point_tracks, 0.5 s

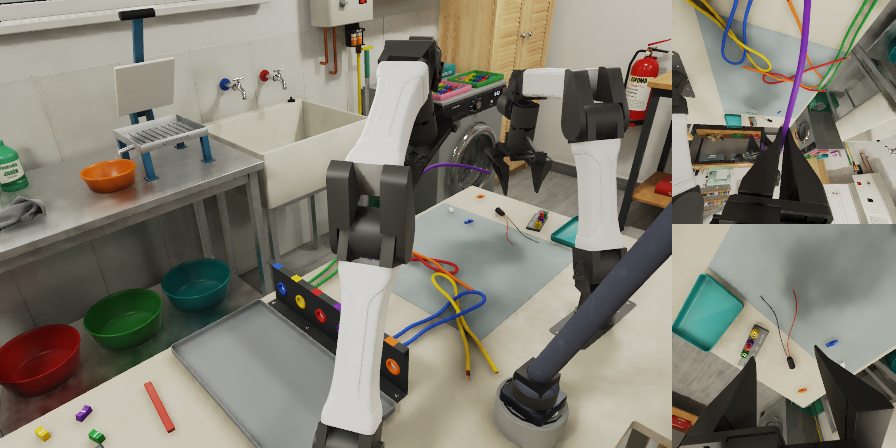R 444 -83 1164, 3 87 50, -99 8 -9, 75. L 134 -73 862, 27 47 84, -75 -45 49, 6. Camera 1532, -5 -87 -49
0: (528.9, 140.7, 1.105)
1: (539.4, 186.8, 1.168)
2: (501.3, 189.9, 1.160)
10: (400.5, 140.1, 0.761)
11: (404.9, 178.6, 0.869)
12: (416.9, 184.5, 0.856)

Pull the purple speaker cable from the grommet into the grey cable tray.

0: (528.8, 140.7, 1.105)
1: (539.4, 186.9, 1.168)
2: (501.3, 190.0, 1.160)
10: (408.8, 113.6, 0.750)
11: (422.7, 138.8, 0.861)
12: (432.7, 142.5, 0.852)
